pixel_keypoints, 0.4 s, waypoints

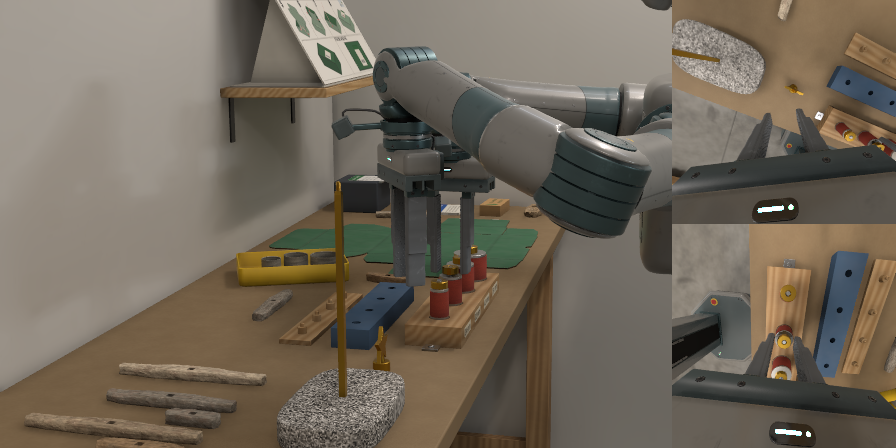R 177 63 1730, 2 98 19, -93 -5 36, 35. L 96 63 1479, 2 98 19, -24 -18 95, 45. Base. Camera 1290, -2 -98 -19

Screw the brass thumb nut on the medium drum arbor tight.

R611445500630559501595557499 L570436500564562500579578500 B500500500
